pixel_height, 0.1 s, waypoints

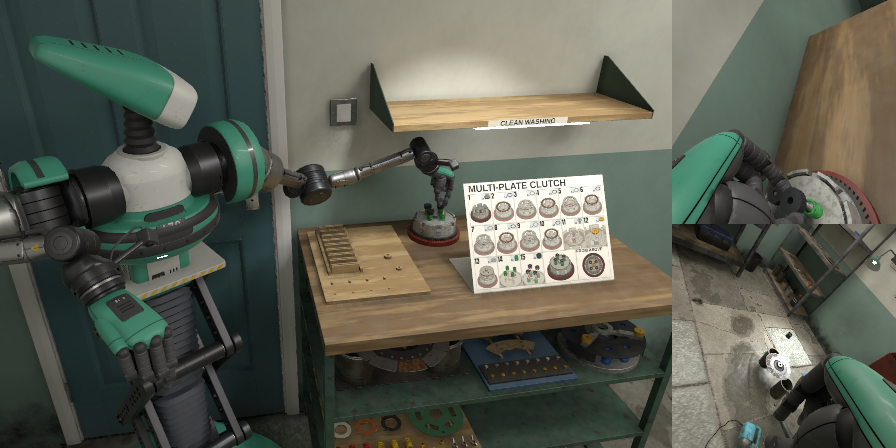R -252 523 567, 10 99 -9, 80 -13 -59, 5, tips 15 32 125, 16 61 126, 7 43 74, -10 40 66, -21 39 59. L 338 666 1511, 5 100 3, -70 5 -71, 9, tips 16 -30 124, 15 -63 125, 6 -45 63, -10 -43 56, -22 -41 51. Base. Camera 801, 0 44 90, 100 0 0

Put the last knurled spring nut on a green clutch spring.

R158376278500499500501t500500500i501500500m500500500r500500500l500500500 L443202125497485505491t502486496i502513496m500500500r500500500l501501501 B500500500
